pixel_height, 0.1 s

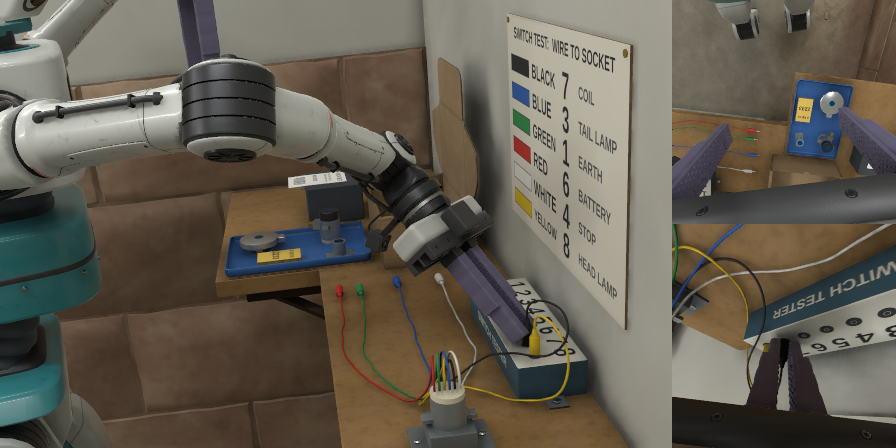R 172 442 850, 53 71 -46, 66 0 75, 10. L -213 156 1207, 0 100 0, -34 0 94, 128. Camera 507, -3 33 94, 100 10 0

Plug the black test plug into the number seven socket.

R517324068499500499510 L203071351
